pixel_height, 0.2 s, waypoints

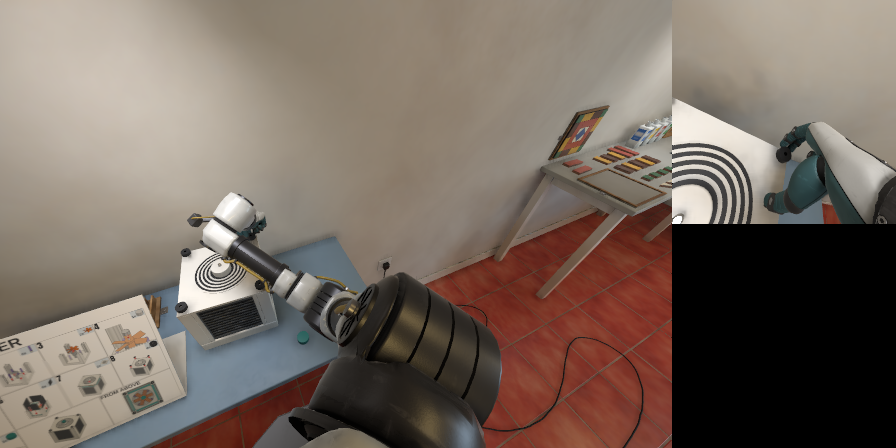R -261 570 553, 0 100 0, -18 0 98, 69, tips 15 4 125, 23 88 126, 6 89 126, -10 40 66, -21 39 60. Base. Head -64 42. Camera 795, 0 67 74, 100 0 0

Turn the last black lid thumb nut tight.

R250238225501485500492t500504500i500497500m500495500r500501499l500500500 B500500500 E501500
